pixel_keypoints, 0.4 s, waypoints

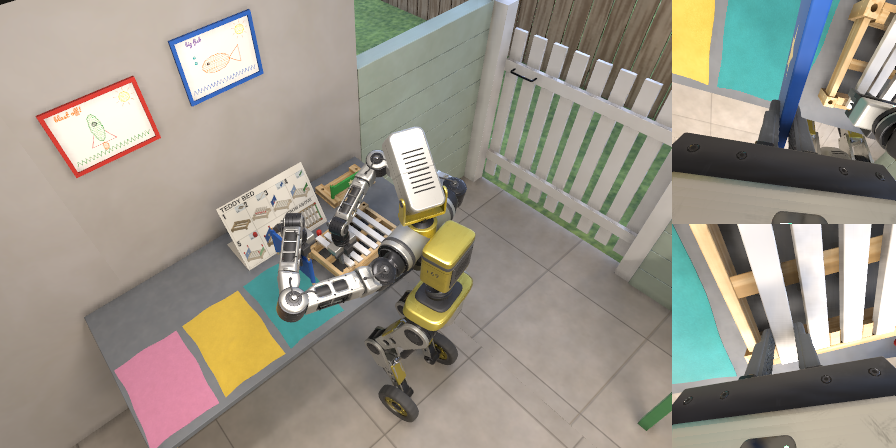R 36 136 1896, 13 61 78, 71 -60 35, 25. L -120 132 1694, 8 66 75, 72 -55 41, 12. Base. Camera 1606, -7 -66 -75

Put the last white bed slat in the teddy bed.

R504525502505554503511547501 L461522499468550498463555501
